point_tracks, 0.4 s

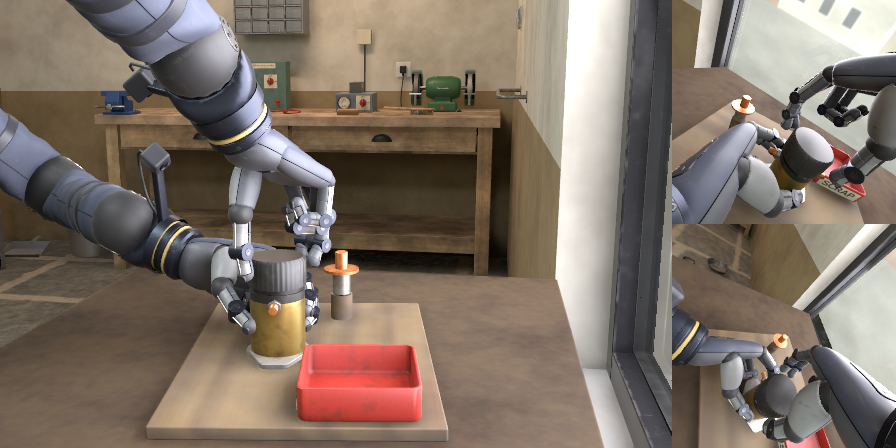R -56 34 764, 1 98 20, 67 -15 73, 67, tips 15 6 124, 24 88 125, 6 88 125, -10 40 66, -21 39 59. L -56 92 782, 42 59 -69, -88 10 -46, 44, tips 15 -13 124, 25 -72 125, 6 -73 126, -10 -43 56, -22 -42 51. Base. Camera 294, -1 -98 -20
0: (274.2, 133.8, 0.740)
1: (242.8, 266.6, 0.732)
2: (308.1, 250.2, 0.795)
3: (0.015, 0.006, 0.124)
4: (0.024, 0.088, 0.125)
5: (0.006, 0.088, 0.125)
6: (-0.010, 0.040, 0.066)
7: (-0.021, 0.039, 0.059)
10: (237.6, 242.4, 0.864)
11: (248.3, 320.6, 0.767)
12: (307.6, 310.9, 0.797)
13: (0.015, -0.013, 0.124)
14: (0.025, -0.072, 0.125)
15: (0.006, -0.073, 0.126)
16: (-0.010, -0.043, 0.056)
17: (-0.022, -0.042, 0.051)
base: (0.000, 0.000, 0.000)

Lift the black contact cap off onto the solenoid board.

0: (276.5, 133.5, 0.740)
1: (233.6, 259.4, 0.758)
2: (323.7, 256.0, 0.770)
7: (-0.022, 0.039, 0.059)
10: (237.5, 242.0, 0.865)
11: (255.3, 318.9, 0.770)
12: (300.9, 311.5, 0.793)
13: (0.018, -0.047, 0.116)
14: (0.022, -0.056, 0.121)
15: (0.006, -0.055, 0.120)
16: (-0.010, -0.042, 0.056)
17: (-0.021, -0.041, 0.051)
